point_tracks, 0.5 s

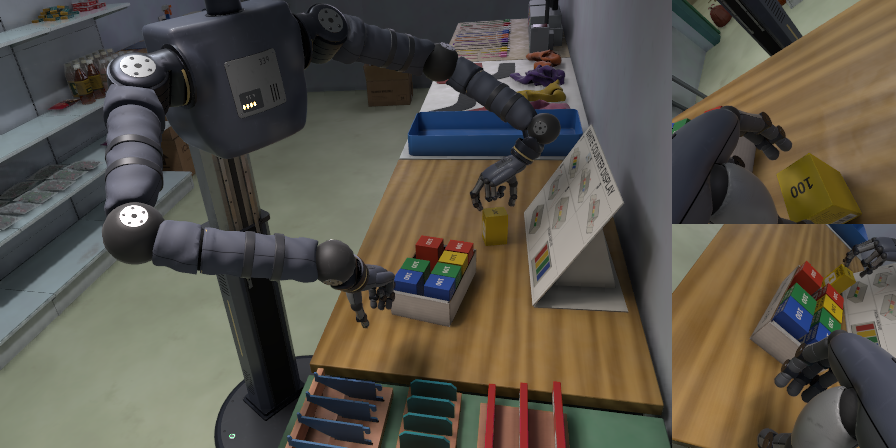R 67 171 1095, 20 84 50, 44 -53 72, 39, tips 15 19 124, 21 74 125, 4 74 125, -12 74 122, -21 38 54. L 408 -54 1442, 11 87 49, 99 -9 -7, 65, tips 15 -7 125, 24 -86 125, 7 -87 125, -10 -40 66, -21 -39 60. Base. Camera 825, -12 -86 -49
0: (358.5, 260.7, 1.035)
1: (363.4, 320.8, 1.073)
2: (375.5, 301.2, 1.116)
3: (0.015, 0.019, 0.124)
4: (0.021, 0.074, 0.125)
5: (0.004, 0.074, 0.125)
6: (-0.012, 0.074, 0.122)
7: (-0.021, 0.038, 0.054)
10: (495.6, 158.9, 1.384)
11: (511.2, 200.5, 1.439)
12: (477.7, 203.6, 1.445)
13: (0.015, -0.007, 0.125)
14: (0.024, -0.086, 0.125)
15: (0.007, -0.087, 0.125)
16: (-0.010, -0.040, 0.066)
17: (-0.021, -0.039, 0.060)
base: (0.000, 0.000, 0.000)

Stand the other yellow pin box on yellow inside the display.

0: (358.6, 260.8, 1.035)
1: (363.5, 320.9, 1.073)
2: (375.6, 301.2, 1.116)
5: (0.004, 0.073, 0.125)
10: (495.3, 168.8, 1.396)
11: (511.6, 209.6, 1.452)
12: (476.8, 212.7, 1.458)
13: (0.015, -0.005, 0.125)
14: (0.024, -0.089, 0.125)
15: (0.007, -0.089, 0.125)
